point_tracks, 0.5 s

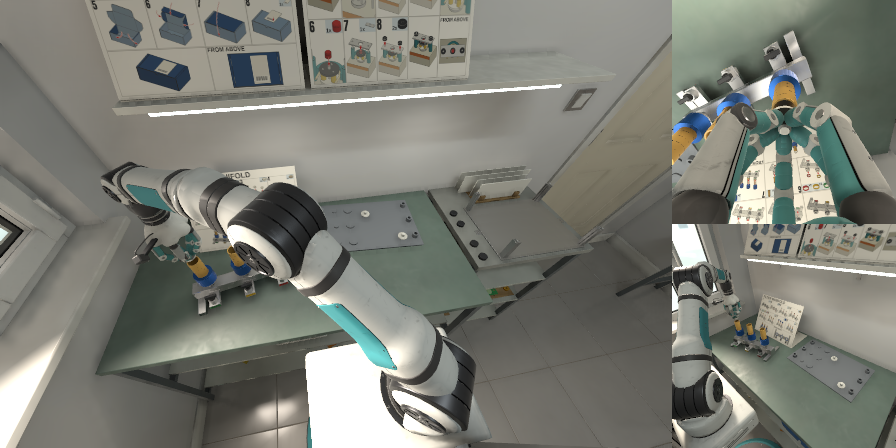R -425 82 688, -1 66 76, -53 -64 55, 11, tips 0 -14 146, 14 -5 145, 8 12 145, -8 10 146, -12 -4 144. Base. Camera 816, 0 -66 -75
0: (163.0, 224.2, 0.598)
1: (186.4, 255.7, 0.680)
2: (184.3, 247.9, 0.697)
3: (0.000, -0.014, 0.146)
4: (0.014, -0.005, 0.145)
5: (0.008, 0.012, 0.145)
6: (-0.008, 0.010, 0.146)
7: (-0.012, -0.004, 0.144)
base: (0.000, 0.000, 0.000)

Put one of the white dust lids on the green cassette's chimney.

0: (164.4, 225.4, 0.604)
1: (187.3, 256.2, 0.687)
2: (185.4, 249.0, 0.703)
3: (0.000, -0.013, 0.145)
4: (0.011, -0.005, 0.144)
5: (0.007, 0.010, 0.144)
6: (-0.007, 0.009, 0.145)
7: (-0.011, -0.004, 0.144)
